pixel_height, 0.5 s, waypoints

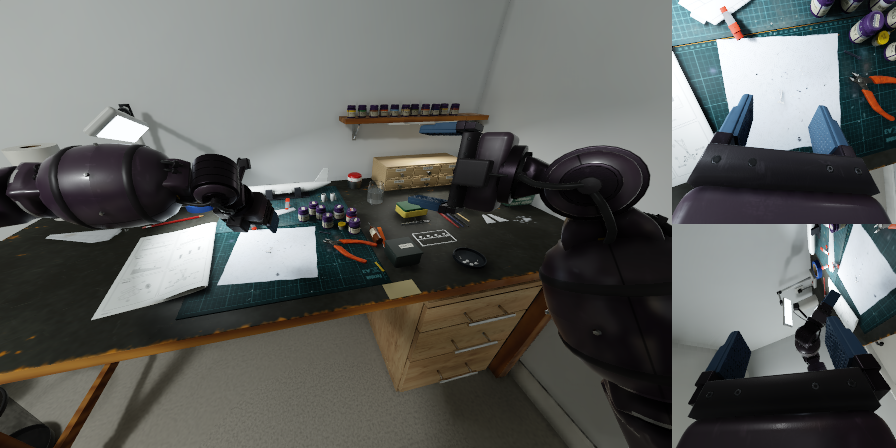R 140 107 343, -70 12 70, -7 97 -24, 94. L -185 278 456, 9 82 57, 99 -1 -15, 70. Camera 387, 0 52 85, 100 0 0

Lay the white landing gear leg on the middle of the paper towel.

R425166280500500500500 L250215141500500500499
